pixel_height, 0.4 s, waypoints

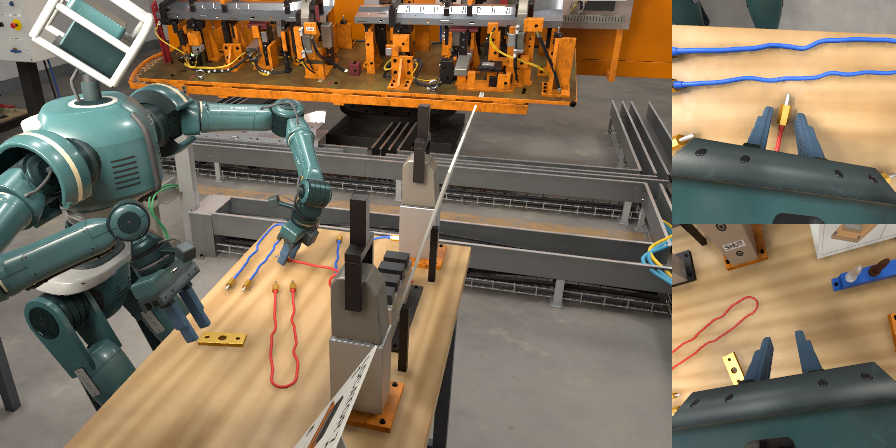R -242 585 844, 43 89 -13, -30 0 -95, 32. L -133 724 1349, -37 90 22, 51 0 86, 32. Base. Camera 739, -1 43 90, 100 2 0

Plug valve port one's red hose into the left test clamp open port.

R195327154 L286256013500500500468 B500500500
